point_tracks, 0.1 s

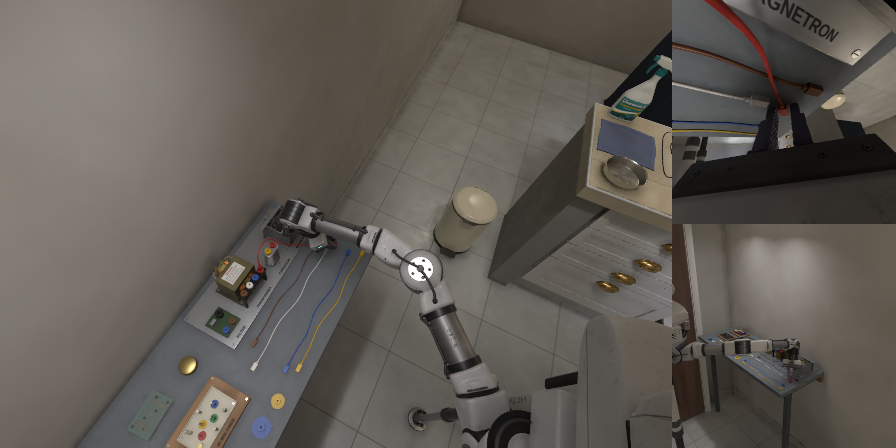R -11 60 1086, 45 38 81, -19 -84 50, 18. Base. Camera 960, 7 -54 -84
0: (312.6, 227.8, 0.989)
1: (332.5, 246.9, 1.076)
2: (330.3, 236.5, 1.095)
base: (0.000, 0.000, 0.000)

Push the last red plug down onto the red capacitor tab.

0: (312.7, 228.2, 0.991)
1: (332.0, 244.8, 1.083)
2: (330.8, 239.4, 1.093)
